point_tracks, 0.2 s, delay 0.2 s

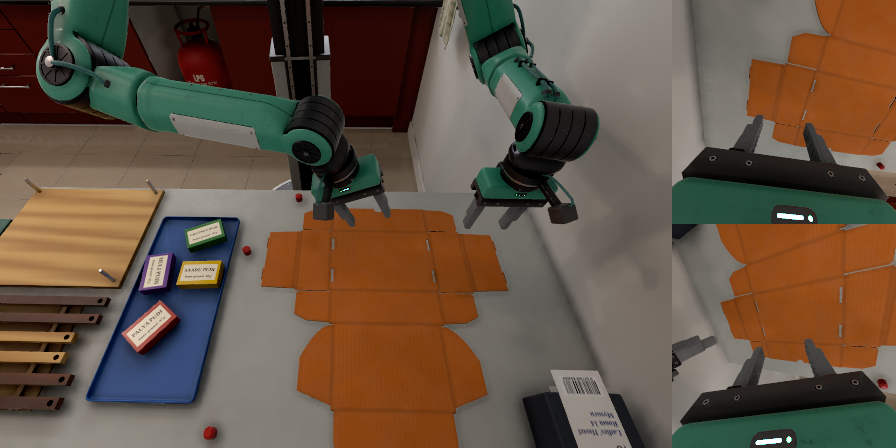R 60 -17 575, 43 53 73, -90 23 36, 60. L 286 -5 583, -4 57 82, -100 -1 -3, 60. Base. Camera 619, 0 -58 -81
0: (340.4, 172.0, 0.488)
1: (387.5, 208.6, 0.561)
2: (347.3, 219.0, 0.590)
10: (518.9, 176.5, 0.485)
11: (465.1, 220.3, 0.582)
12: (506.4, 220.9, 0.584)
base: (0.000, 0.000, 0.000)

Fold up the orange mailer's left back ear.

0: (340.2, 171.7, 0.488)
1: (387.3, 208.3, 0.561)
2: (347.2, 218.7, 0.590)
10: (535.1, 231.8, 0.431)
11: (471.8, 269.4, 0.528)
12: (517.2, 271.2, 0.530)
